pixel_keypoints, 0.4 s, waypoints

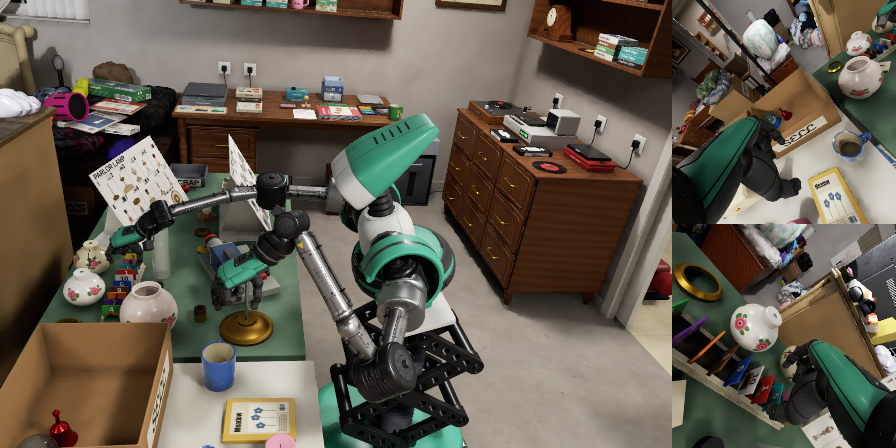R -628 111 1561, -21 72 66, -97 -11 -19, 39, tips 15 10 124, 16 84 126, 6 43 75, -10 40 66, -21 39 60. L -204 164 1071, -9 88 47, 98 0 18, 37, tips 15 -11 124, 15 -83 126, 6 -43 74, -10 -40 66, -21 -39 60. Base. Camera 1701, 8 -88 -46

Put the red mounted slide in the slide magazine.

R290525515303569514279565512t500501500i500499500m500500500r500500500l500500500 L400544500416618501385619499t499500500i500500500m500500500r500500499l500500500 B500500500
